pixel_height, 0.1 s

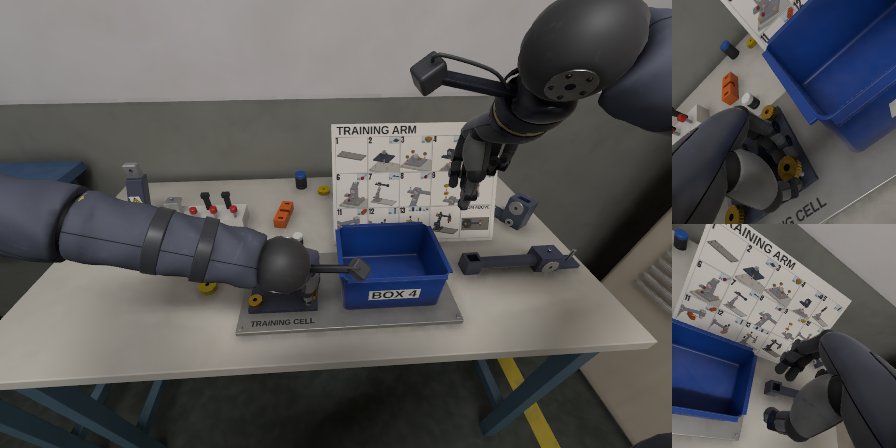R 185 230 350, 0 100 0, 21 0 98, 38, tips 15 20 124, 23 73 125, 6 73 125, -10 40 66, -21 39 59. L -52 467 345, -1 100 0, -3 0 -100, 20, tips 14 -27 125, 25 -61 125, 7 -63 125, -10 -43 56, -22 -42 51. Base. Head -13 40. Camera 521, 0 64 76, 100 0 0

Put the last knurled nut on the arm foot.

R461189291500500500501t500499500i500500500m500500500r500499500l499500499 L309292048500500500484t502489498i498509497m500502499r500500500l501500501 B500500500
